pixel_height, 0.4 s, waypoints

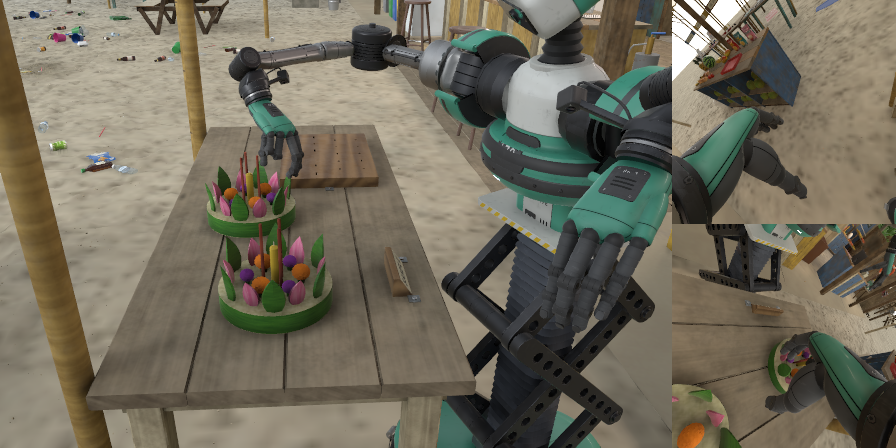R -123 442 1149, -11 99 -7, 77 4 -64, 70, tips 15 4 125, 24 89 125, 6 89 125, -10 40 66, -22 39 60. L 259 331 507, 1 100 0, 73 0 69, 96, tips 15 12 123, 21 -106 124, 4 -106 125, -13 -107 122, -28 -104 102. Base. Camera 612, 0 45 89, 100 0 0

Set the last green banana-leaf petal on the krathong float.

R289148194503553495500t500500500i500500500m500500500r500500500l501500499 B500500500
